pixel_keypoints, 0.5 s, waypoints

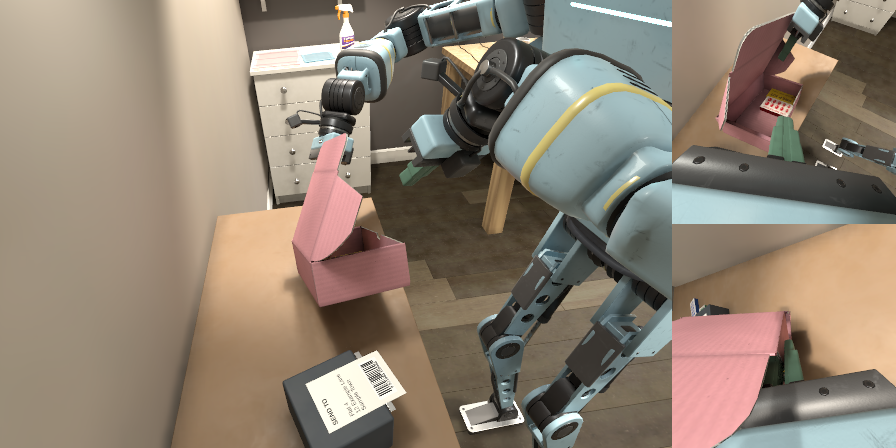R -35 -58 818, -24 97 0, -39 -10 91, 4. L 110 -70 596, -39 38 84, 87 -13 47, 0. Base. Camera 579, -6 -80 -60

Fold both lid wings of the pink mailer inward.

R509364444489452486486447485 L612387558569447547559453546 B500500500
